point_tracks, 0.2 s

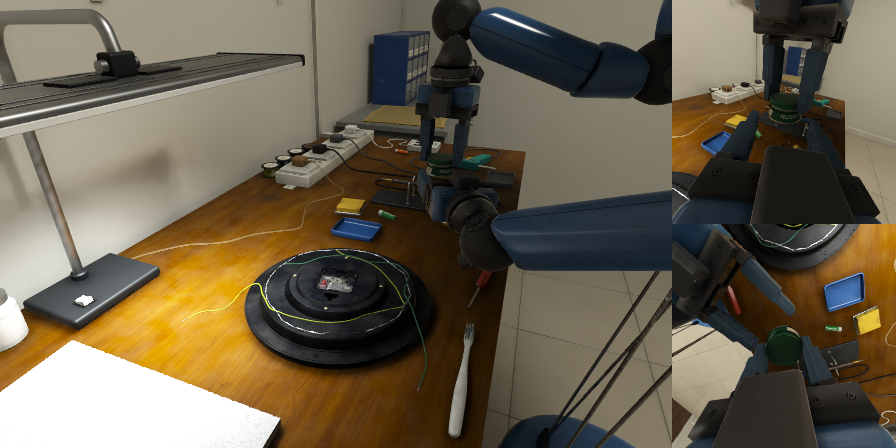R 191 -123 749, 1 89 45, -84 -24 49, 48. L 191 -78 730, -3 -45 89, 100 3 5, 70. Camera 428, -2 -89 -46
0: (448.0, 85.7, 0.695)
1: (459.3, 157.8, 0.732)
2: (422.8, 151.9, 0.766)
10: (464.5, 207.3, 0.624)
11: (468.5, 179.6, 0.733)
12: (418.3, 177.9, 0.728)

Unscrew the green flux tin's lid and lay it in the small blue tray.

0: (448.6, 87.1, 0.695)
1: (457.1, 158.6, 0.735)
2: (425.9, 153.5, 0.764)
10: (474.0, 219.4, 0.574)
11: (464.3, 191.6, 0.685)
12: (435.3, 187.3, 0.681)
